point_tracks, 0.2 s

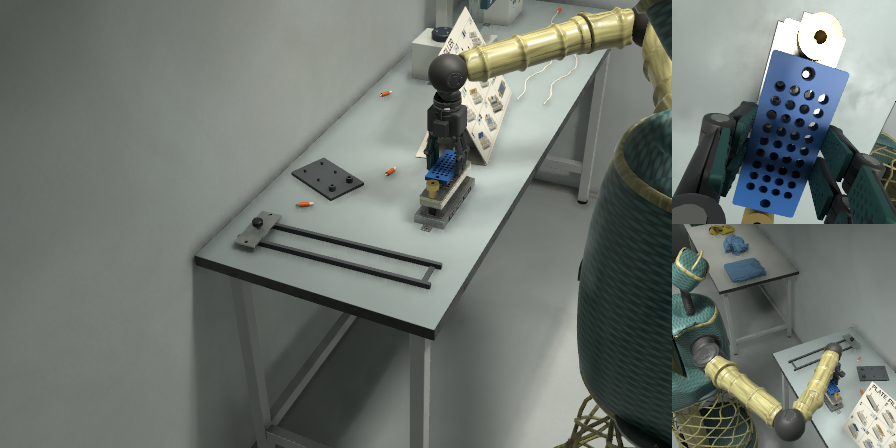R 263 -146 1932, 7 81 58, 88 23 -42, 55. Base. Camera 1140, -5 -81 -58
0: (446.2, 116.6, 1.863)
1: (430.8, 158.4, 1.948)
2: (460.5, 164.6, 1.917)
base: (0.000, 0.000, 0.000)

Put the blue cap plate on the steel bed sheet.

0: (445.9, 118.0, 1.865)
1: (432.1, 160.0, 1.948)
2: (458.5, 165.5, 1.921)
